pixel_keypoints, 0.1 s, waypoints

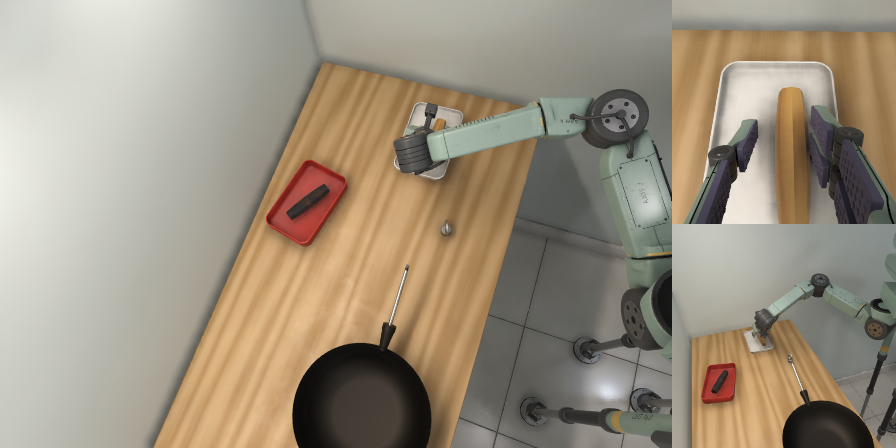R 238 -223 1190, 34 -32 88, 93 28 -25, 46. Base. Camera 1117, -15 -33 -93

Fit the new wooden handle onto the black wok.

R588378500583361500609370501 B499500500
